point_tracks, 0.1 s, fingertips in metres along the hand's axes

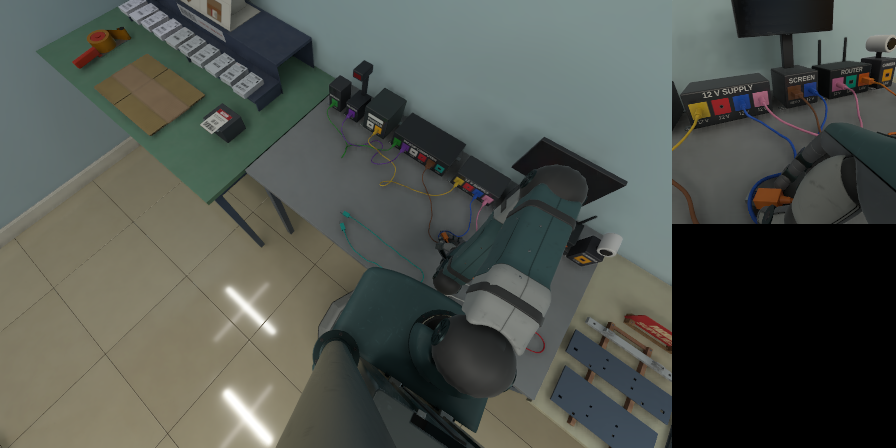R 404 53 934, -14 -39 91, 98 -18 7, 10, tips 16 29 125, 15 65 126, 7 44 74. Base. Head 31 69. Camera 903, 0 -36 -93
0: (465.3, 254.0, 0.825)
1: (441.6, 238.3, 0.933)
2: (449.5, 236.7, 0.935)
3 thumb: (0.016, 0.029, 0.125)
4 index: (0.015, 0.065, 0.126)
5 middle: (0.007, 0.044, 0.074)
base: (0.000, 0.000, 0.000)
head: (0.547, 1.200)

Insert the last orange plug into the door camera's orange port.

0: (465.5, 254.2, 0.826)
1: (442.6, 238.2, 0.934)
2: (448.9, 237.0, 0.936)
3 thumb: (0.014, 0.035, 0.125)
4 index: (0.015, 0.059, 0.126)
